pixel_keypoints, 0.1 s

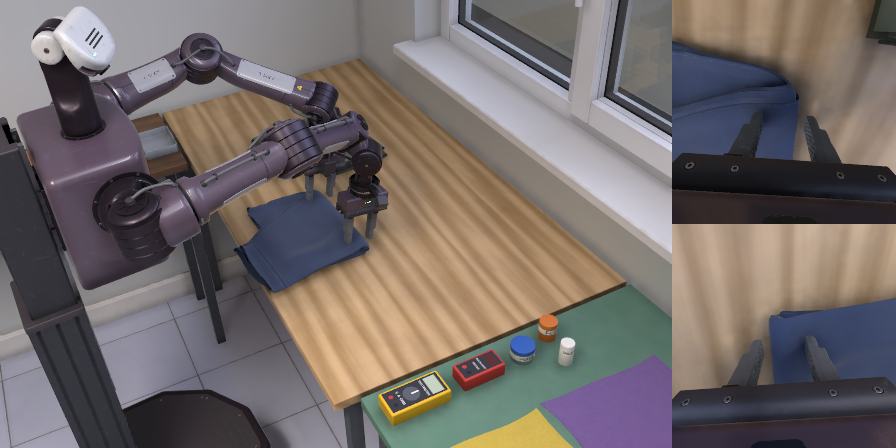R 53 27 1769, -7 83 55, -88 21 -44, 47. L -42 -78 1917, -7 83 55, 87 -21 44, 47. Base. Camera 1136, -8 -79 -61

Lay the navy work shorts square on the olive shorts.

R526452501534512501509521500 L486392500494450500471458500
